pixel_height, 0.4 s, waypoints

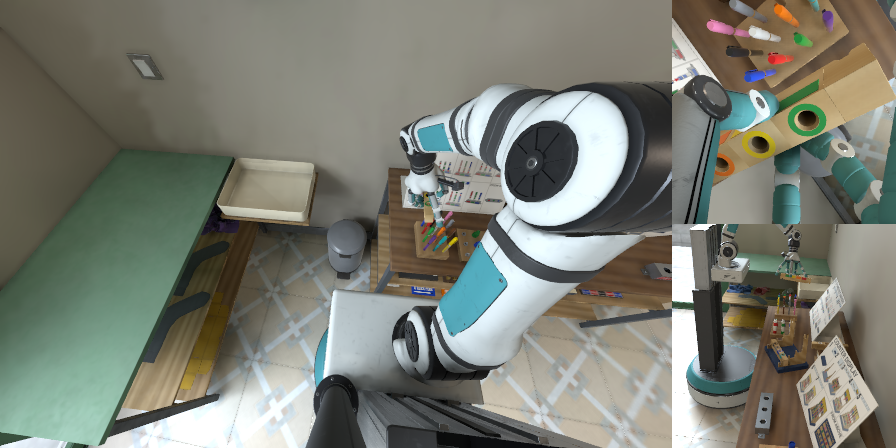R 292 589 440, 38 92 -6, -91 39 13, 20, tips 0 -19 145, 90 -29 145, 9 15 145, -8 15 146, -100 -33 140. Base. Camera 844, 0 86 51, 100 0 0

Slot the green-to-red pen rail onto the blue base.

R426200255501500499486t500520488i500500500m499482491r500479489l500500500 B500488500
